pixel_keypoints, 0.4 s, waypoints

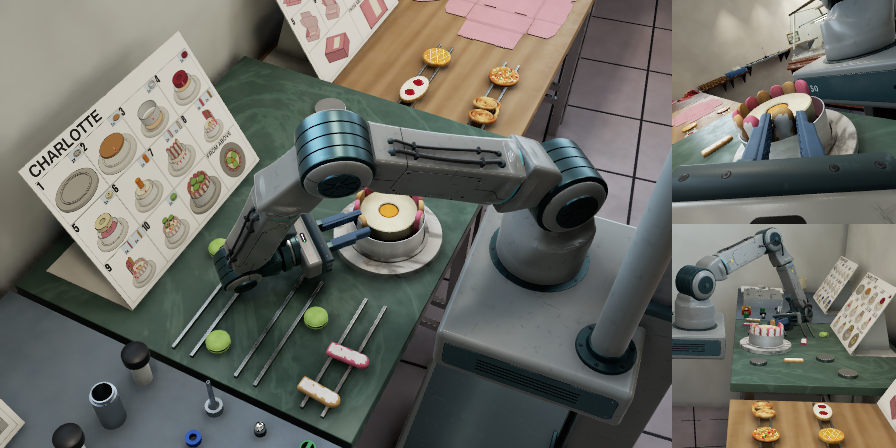R 39 1 1334, 91 -32 27, 41 81 -41, 26. Base. Camera 1065, -1 -67 -74

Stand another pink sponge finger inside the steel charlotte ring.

R454507482513457484524489484 B500500500
